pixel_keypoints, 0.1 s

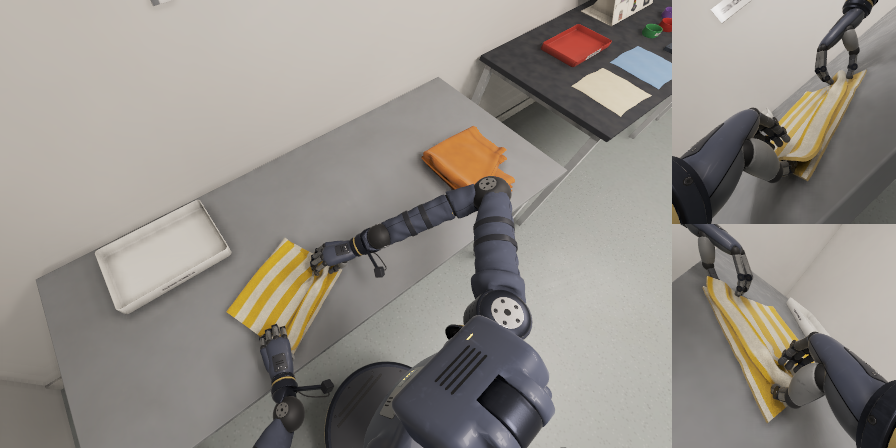R -36 150 1061, -37 54 76, -91 -4 -42, 32, tips 15 24 124, 21 70 125, 4 70 125, -12 70 121, -28 72 109. L -152 327 957, -17 -3 99, 24 97 7, 26, tips 15 -26 125, 21 -67 125, 4 -68 125, -13 -68 122, -27 -70 109. Base. Camera 1817, 0 -52 -86

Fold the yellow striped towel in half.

R502542500t500500500i500500500m500500500r500500500l501500500 L447695499448682499443655499t500501500i500499500m500500500r501500500l500500500 B500500500
